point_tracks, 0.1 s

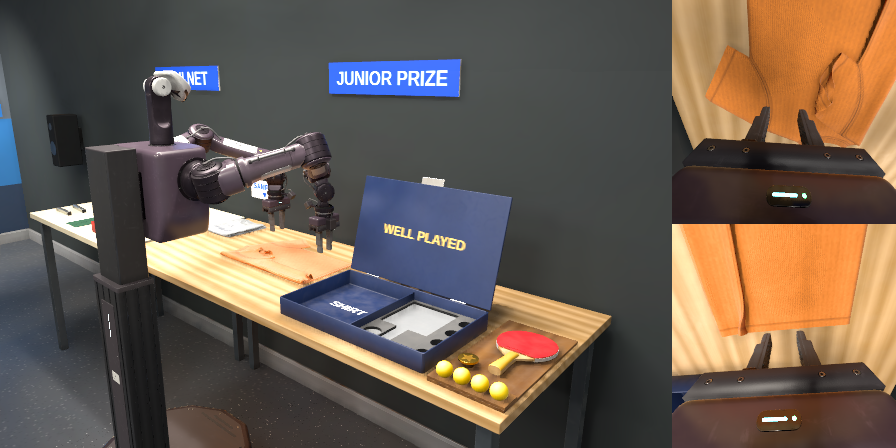R -41 86 1958, 1 96 26, 68 -20 70, 36. L -239 13 2232, 1 96 27, -69 20 -70, 40. Base. Camera 1500, -1 -96 -27
0: (323.2, 214.5, 1.926)
1: (318.1, 248.8, 1.938)
2: (329.0, 245.2, 1.977)
10: (275.1, 197.4, 2.200)
11: (270.6, 227.7, 2.211)
12: (281.8, 224.7, 2.253)
base: (0.000, 0.000, 0.000)

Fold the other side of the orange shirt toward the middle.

0: (322.9, 214.4, 1.925)
1: (317.8, 248.7, 1.937)
2: (328.7, 245.2, 1.976)
10: (274.8, 197.3, 2.198)
11: (270.4, 227.6, 2.210)
12: (281.6, 224.5, 2.251)
base: (0.007, 0.001, 0.000)
